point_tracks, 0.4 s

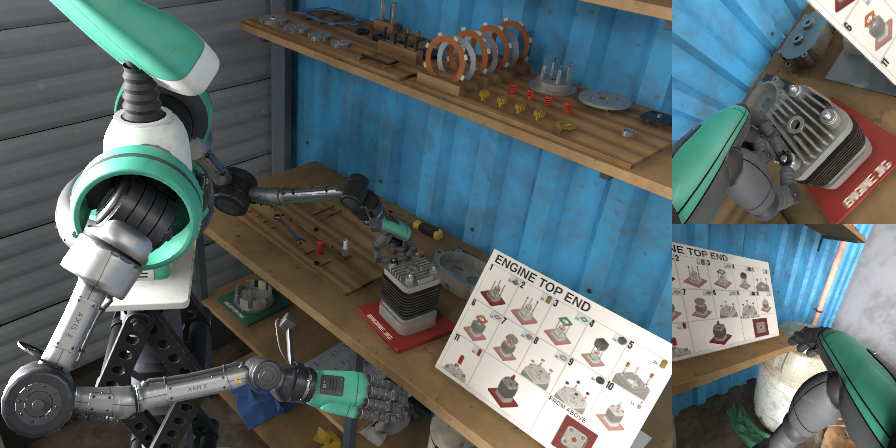R 58 317 1160, 43 53 73, 90 -16 -41, 96, tips 15 -21 118, 21 115 119, 4 116 120, -12 116 116, -28 111 97. L 136 92 1535, -6 85 53, -97 9 -24, 9, tips 18 -30 107, 18 -64 108, 7 -44 74, -10 -40 66, -21 -39 60. Base. Camera 1038, 5 -85 -52
0: (338.9, 375.8, 1.072)
1: (338.2, 401.1, 1.184)
2: (397.5, 398.3, 1.136)
3: (0.015, -0.021, 0.118)
4: (0.021, 0.115, 0.119)
5: (0.004, 0.116, 0.120)
6: (-0.012, 0.116, 0.116)
7: (-0.028, 0.111, 0.097)
10: (397.4, 219.0, 1.471)
11: (386.2, 262.5, 1.531)
12: (397.9, 261.3, 1.538)
13: (0.018, -0.030, 0.107)
14: (0.018, -0.064, 0.108)
15: (0.007, -0.044, 0.074)
16: (-0.010, -0.040, 0.066)
17: (-0.021, -0.039, 0.060)
base: (0.000, 0.000, 0.000)

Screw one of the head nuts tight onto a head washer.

0: (338.9, 375.9, 1.072)
1: (338.3, 401.2, 1.184)
2: (397.4, 398.4, 1.136)
6: (-0.012, 0.115, 0.117)
7: (-0.028, 0.113, 0.096)
10: (396.7, 220.7, 1.472)
11: (386.1, 265.1, 1.528)
12: (396.0, 261.7, 1.543)
13: (0.018, -0.029, 0.107)
14: (0.018, -0.064, 0.107)
16: (-0.010, -0.041, 0.065)
17: (-0.021, -0.039, 0.059)
